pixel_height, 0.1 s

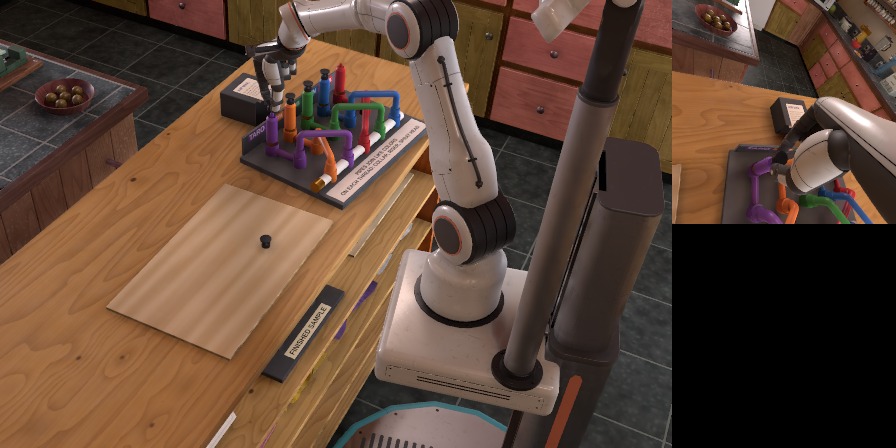R -105 1068 1669, 4 100 -6, -45 7 89, 7, tips 22 46 176, 23 85 178, 9 64 89, -14 61 80, -31 59 72. Base. Camera 1234, 3 65 76, 100 -5 0

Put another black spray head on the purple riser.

R271102163500500500493t501510497i501491497m500499501r500500500l501499501 B500500500
